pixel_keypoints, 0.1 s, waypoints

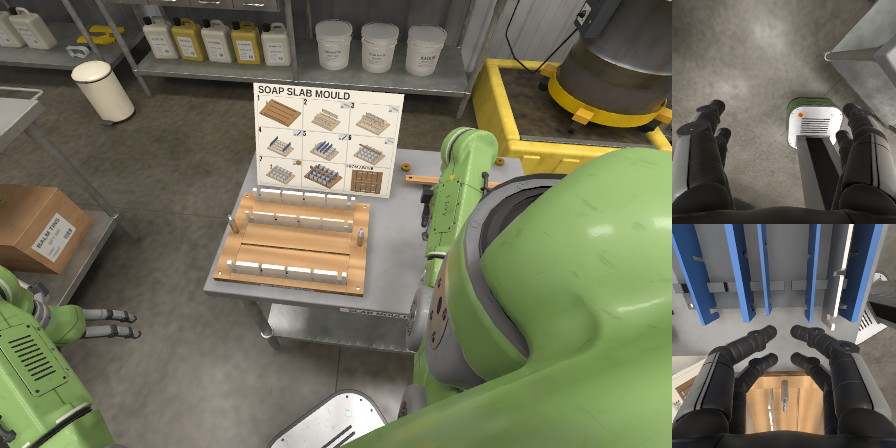R 236 13 778, -1 57 82, -12 82 -57, 14, tips 19 -15 147, 18 15 146, -18 15 147, -18 -16 146. L -468 237 612, 0 57 82, 84 -45 31, 126, tips 18 74 147, 18 -74 147, -18 -74 147, -18 74 147. Base. Head -33 55. Camera 766, 0 -57 -82

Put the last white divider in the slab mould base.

R643482467624519471625537469i500500500m500501500r500499500 L211654500296651500215716500 B500500500 E501500
